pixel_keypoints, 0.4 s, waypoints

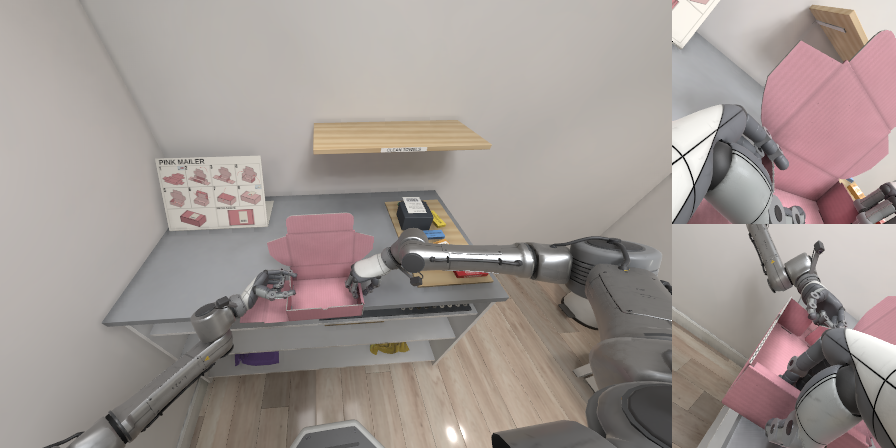R 76 214 705, -11 74 66, -99 -3 -13, 15, tips 16 33 134, 26 64 136, 7 64 136, -11 43 72. L -137 186 696, 99 6 15, 7 66 -75, 25, tips 14 -22 134, 18 -81 136, 7 -47 79, -11 -44 70. Base. Head -7 42. Camera 681, 0 -74 -68

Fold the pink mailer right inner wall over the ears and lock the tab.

R531565499528600499520600501t501507500i500499499m500501499r500500499 L415587503455600498456577508t499502500i499499500m500500500r500500499 B500500500 E501500
